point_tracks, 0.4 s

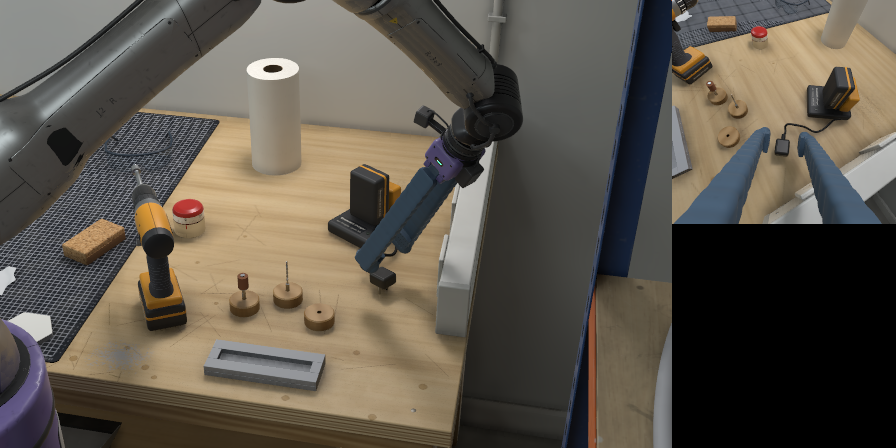R 90 42 1764, -33 53 78, 72 -38 57, 60. Camera 1106, 0 -84 -55
0: (412.3, 209.9, 1.670)
1: (370.0, 255.5, 1.741)
2: (400.9, 237.7, 1.787)

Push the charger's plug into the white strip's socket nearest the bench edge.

0: (412.3, 221.4, 1.680)
1: (369.1, 265.2, 1.751)
2: (399.8, 247.5, 1.797)
